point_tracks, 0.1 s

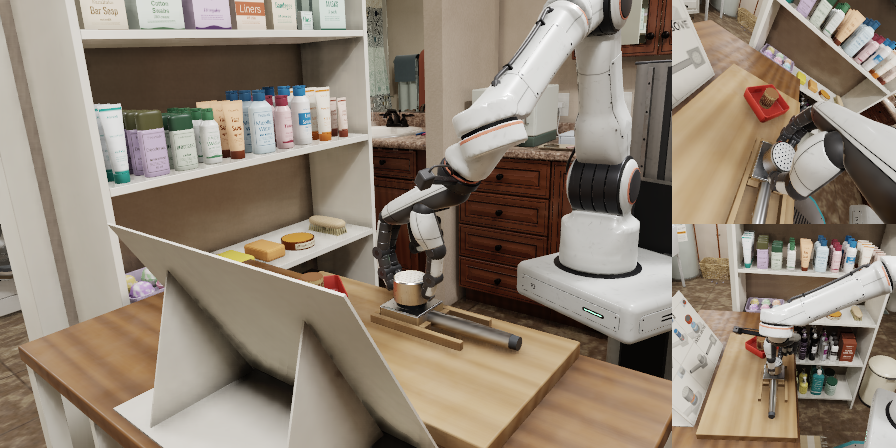R 125 97 905, 5 96 27, -61 -18 77, 50, tips 21 29 176, 34 101 178, 9 101 178, -14 61 79, -31 59 72. Base. Camera 446, -6 -96 -28
0: (409.0, 211.6, 0.873)
1: (425.5, 287.2, 0.878)
2: (395.2, 276.0, 0.932)
3: (0.021, 0.029, 0.176)
4: (0.034, 0.101, 0.178)
5: (0.009, 0.101, 0.178)
6: (-0.014, 0.061, 0.079)
7: (-0.031, 0.059, 0.072)
base: (0.000, 0.000, 0.000)

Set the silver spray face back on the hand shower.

0: (407.7, 212.7, 0.873)
1: (414.9, 288.5, 0.879)
2: (403.6, 276.7, 0.931)
3: (0.025, 0.053, 0.171)
4: (0.032, 0.089, 0.176)
5: (0.009, 0.090, 0.175)
6: (-0.014, 0.062, 0.079)
